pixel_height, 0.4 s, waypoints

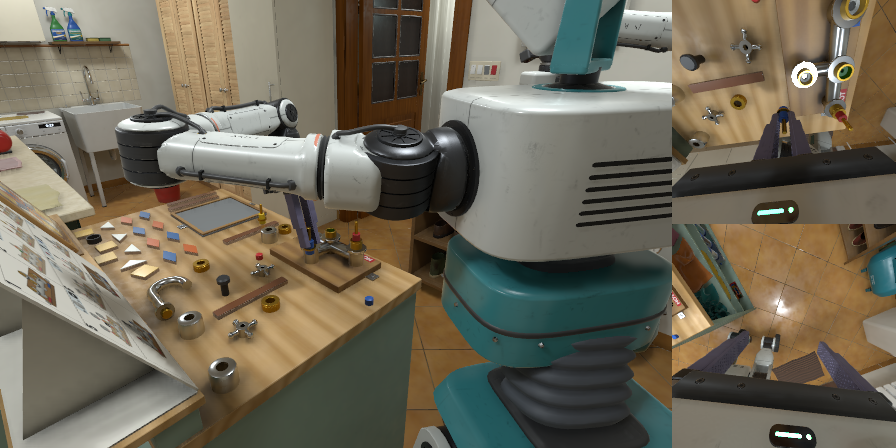R 456 221 852, 0 100 0, 98 0 18, 128. L -64 370 714, 20 96 -21, 71 0 70, 17. Base. Camera 481, -1 42 91, 100 2 0

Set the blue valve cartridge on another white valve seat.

R538149260500500500500 L306200140503500503493 B500500500
